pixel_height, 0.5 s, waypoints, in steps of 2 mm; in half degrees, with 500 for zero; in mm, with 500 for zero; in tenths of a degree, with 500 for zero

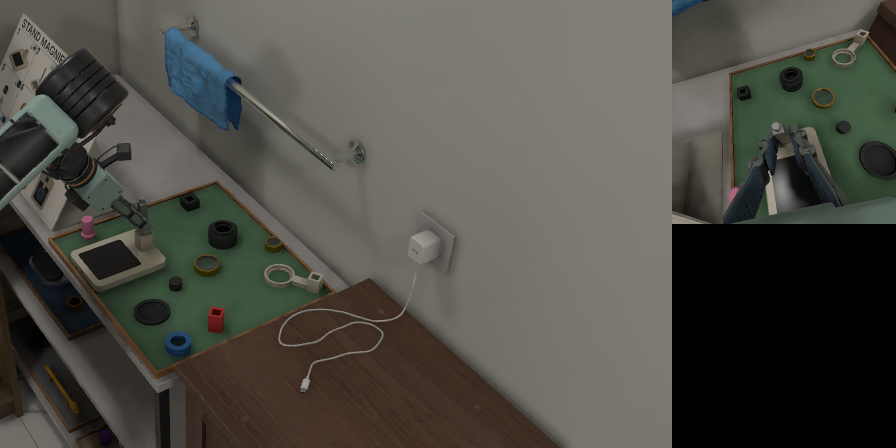R -272 1099 1393, 46 81 36, 61 0 -79, 22. Base. Camera 1933, 6 61 79, 100 -9 0

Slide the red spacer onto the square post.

R138213424500499500502 B500500500
